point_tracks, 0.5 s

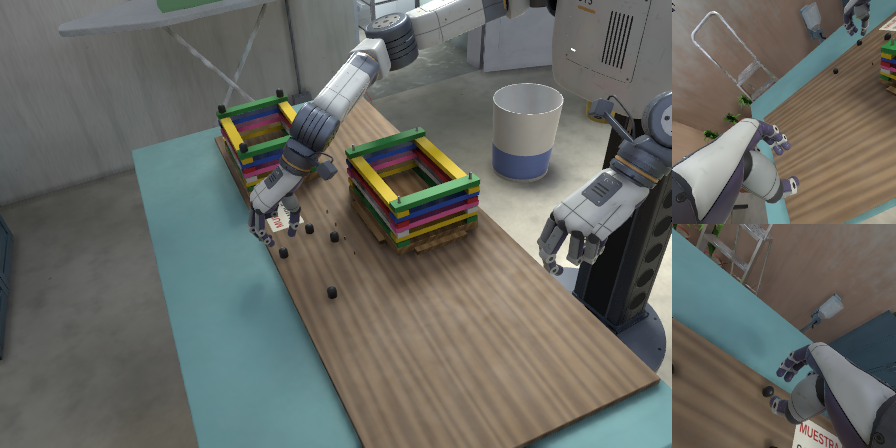R -108 20 1093, 10 77 63, -92 31 -23, 29, tips 15 25 124, 24 69 125, 7 69 125, -10 40 66, -21 39 60. L 331 46 798, 10 77 63, 93 -30 22, 40, tips 15 -19 124, 24 -74 125, 6 -74 126, -10 -40 66, -21 -39 59. Base. Camera 756, -10 -77 -63
0: (268.0, 182.6, 1.018)
1: (290.9, 229.5, 1.099)
2: (267.0, 237.4, 1.088)
3: (0.015, 0.025, 0.124)
4: (0.024, 0.069, 0.125)
5: (0.007, 0.069, 0.125)
6: (-0.010, 0.040, 0.066)
7: (-0.021, 0.039, 0.060)
10: (585.0, 186.3, 0.723)
11: (587.6, 248.9, 0.804)
12: (552.2, 262.3, 0.791)
13: (0.015, -0.019, 0.124)
14: (0.024, -0.074, 0.125)
15: (0.006, -0.074, 0.126)
16: (-0.010, -0.040, 0.066)
17: (-0.021, -0.039, 0.059)
base: (0.000, 0.000, 0.000)

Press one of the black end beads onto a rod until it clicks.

0: (271.2, 197.1, 1.039)
1: (293.3, 242.0, 1.120)
2: (270.0, 249.9, 1.108)
4: (0.024, 0.068, 0.125)
5: (0.007, 0.068, 0.125)
6: (-0.010, 0.040, 0.065)
7: (-0.021, 0.039, 0.059)
10: (584.9, 186.1, 0.723)
11: (587.6, 248.8, 0.804)
12: (552.1, 262.2, 0.791)
15: (0.006, -0.075, 0.126)
